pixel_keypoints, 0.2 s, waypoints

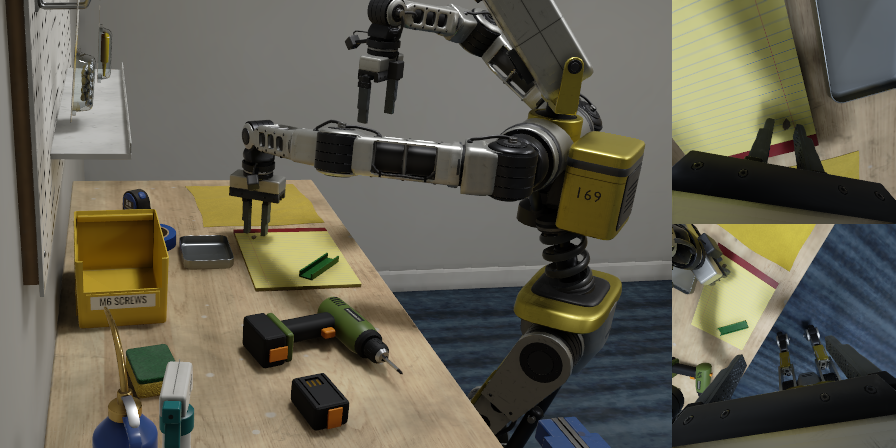R 85 -234 1706, -8 93 36, 50 -27 82, 110. L -174 10 1764, -7 93 36, -96 -16 22, 28. Camera 685, 8 -93 -36

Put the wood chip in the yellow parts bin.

R545247500 L421435502409510502427516502
